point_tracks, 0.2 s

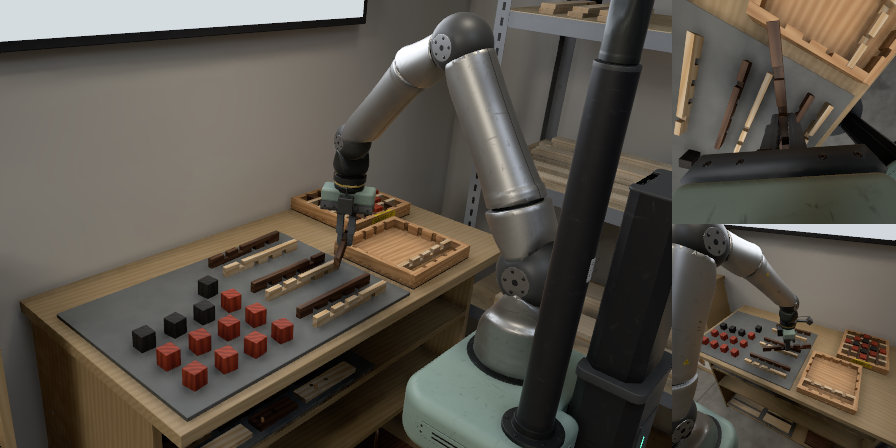R 20 33 1455, -7 91 41, 98 13 -13, 11. Camera 1530, 6 -91 -40
0: (348.2, 186.9, 1.407)
1: (337.1, 237.2, 1.457)
2: (351.0, 239.1, 1.453)

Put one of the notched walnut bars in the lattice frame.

0: (362.0, 180.5, 1.436)
1: (353.3, 230.9, 1.484)
2: (362.2, 231.1, 1.486)
